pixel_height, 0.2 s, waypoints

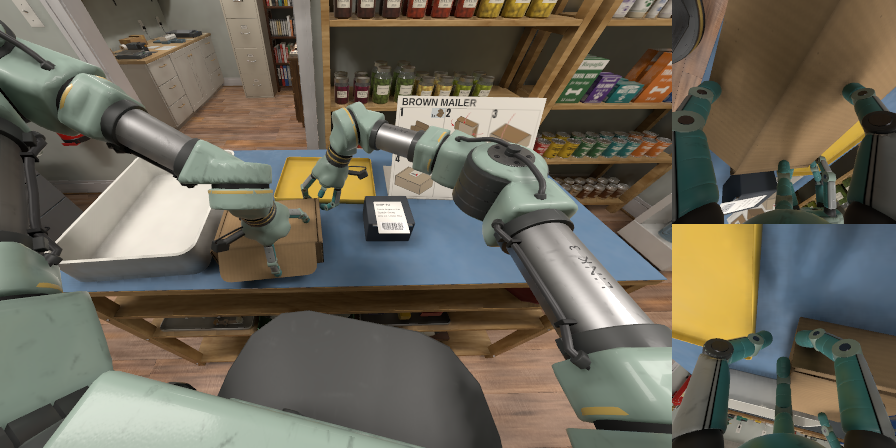R -51 423 489, -35 93 11, -28 1 -96, 31, tips 0 -24 146, 21 12 146, -21 11 146. L -138 406 334, -4 92 38, -91 -19 36, 142, tips 0 78 146, 71 -41 145, -68 -39 147. Base. Head 11 47. Camera 490, 0 73 68, 100 0 0

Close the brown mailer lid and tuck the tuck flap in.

R317198066500500500499t500500500i499500500m500502500 L273236105492500499481t500493503i488506505m509506503 B500500500 E500500
